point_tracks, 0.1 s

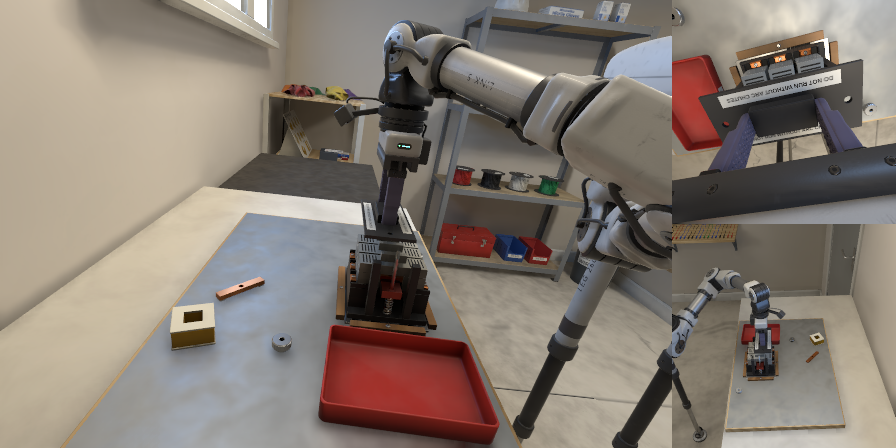R 80 -24 544, -10 92 37, 3 -37 93, 63. Base. Camera 364, 10 -92 -38
0: (399.2, 129.6, 0.500)
1: (389.0, 216.9, 0.506)
2: (383.4, 199.4, 0.583)
base: (0.000, 0.000, 0.000)

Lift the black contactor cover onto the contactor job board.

0: (368.7, 121.3, 0.487)
1: (358.4, 209.5, 0.499)
2: (357.0, 195.0, 0.564)
